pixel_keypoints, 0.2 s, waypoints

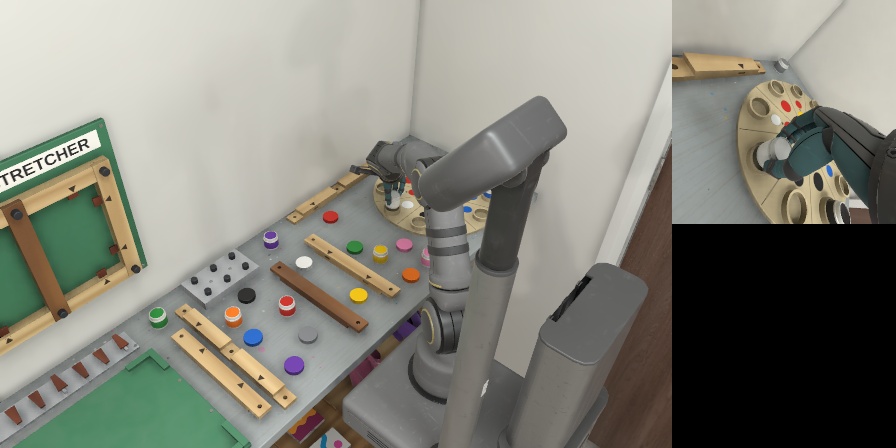R 148 -72 1568, 1 76 65, 47 -58 66, 29, tips 13 16 104, 18 58 105, 3 58 106. Base. Camera 1019, -1 -76 -65

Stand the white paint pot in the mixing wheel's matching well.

R559405504554467507559456501t501518496i499490497m501493498 B500501500
